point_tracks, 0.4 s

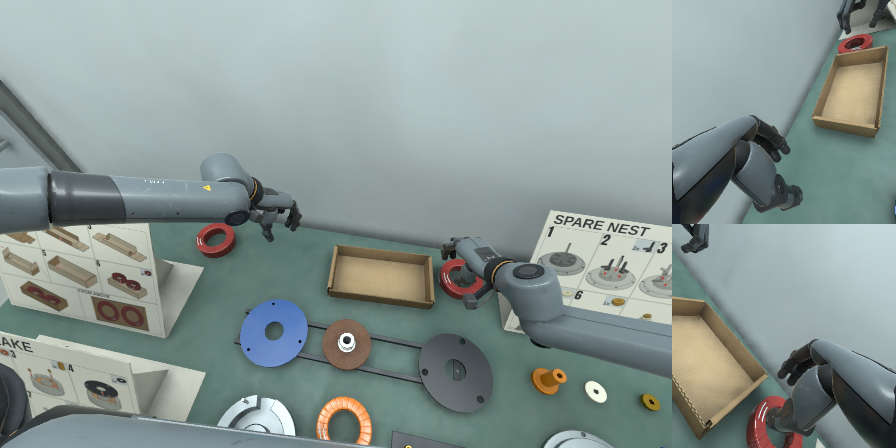R 274 100 700, -4 44 90, -17 -89 43, 44, tips 17 15 123, 26 76 125, 6 75 124, -13 40 67. L -134 15 737, -6 72 69, -70 46 -54, 45, tips 17 -14 124, 26 -76 125, 6 -74 124, -13 -41 66. Base. Head 6 52. Camera 718, 0 -61 -79
0: (476.6, 247.1, 0.592)
1: (457.5, 279.3, 0.686)
2: (448.2, 253.2, 0.713)
3: (0.017, 0.015, 0.123)
4: (0.026, 0.076, 0.125)
5: (0.006, 0.075, 0.124)
6: (-0.013, 0.040, 0.067)
10: (276.8, 189.7, 0.655)
11: (269.6, 235.3, 0.720)
12: (290.8, 222.8, 0.755)
13: (0.017, -0.014, 0.124)
14: (0.026, -0.076, 0.125)
15: (0.006, -0.074, 0.124)
16: (-0.013, -0.041, 0.066)
base: (0.000, 0.000, 0.000)
head: (0.103, 0.908)

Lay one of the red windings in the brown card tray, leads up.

0: (494.5, 257.4, 0.585)
1: (472.7, 288.1, 0.680)
2: (465.7, 262.4, 0.706)
3: (0.016, 0.018, 0.124)
5: (0.006, 0.076, 0.124)
6: (-0.013, 0.040, 0.066)
10: (260.2, 179.5, 0.674)
11: (254.3, 228.0, 0.725)
12: (270.7, 215.3, 0.770)
13: (0.017, -0.016, 0.124)
14: (0.026, -0.076, 0.124)
15: (0.006, -0.076, 0.125)
16: (-0.013, -0.039, 0.067)
head: (0.101, 0.906)
